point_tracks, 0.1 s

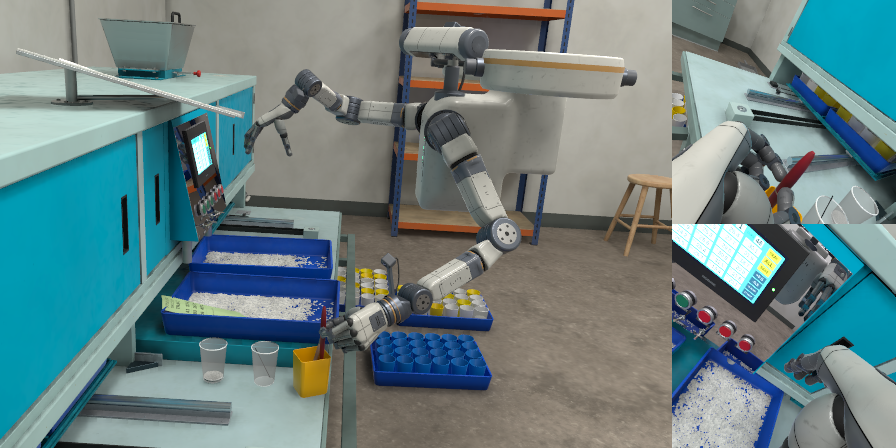R -192 -208 1784, -5 96 28, -100 -6 1, 96, tips 15 -12 123, 21 106 124, 4 106 125, -13 107 122, -28 104 102. L -33 224 1301, -93 28 24, 19 -21 96, 1, tips 17 -34 107, 19 -56 108, 7 -44 67, -10 -41 60, -22 -40 54. Camera 665, 5 -96 -28
0: (268.8, 107.6, 1.751)
1: (288.0, 151.3, 1.784)
2: (247.5, 148.9, 1.785)
3: (0.015, -0.012, 0.123)
4: (0.021, 0.106, 0.124)
5: (0.004, 0.106, 0.125)
6: (-0.013, 0.107, 0.122)
7: (-0.028, 0.104, 0.102)
10: (373.3, 316.4, 1.273)
11: (320.0, 328.6, 1.311)
12: (317.9, 332.3, 1.291)
13: (0.017, -0.034, 0.107)
14: (0.019, -0.056, 0.108)
15: (0.007, -0.044, 0.067)
16: (-0.010, -0.041, 0.060)
17: (-0.022, -0.040, 0.054)

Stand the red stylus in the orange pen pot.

0: (268.8, 107.6, 1.751)
1: (288.0, 151.2, 1.784)
2: (247.5, 148.9, 1.785)
10: (372.4, 327.4, 1.279)
11: (319.4, 339.5, 1.318)
12: (317.3, 343.3, 1.298)
13: (0.018, -0.037, 0.105)
14: (0.019, -0.053, 0.107)
15: (0.007, -0.044, 0.068)
17: (-0.021, -0.040, 0.054)
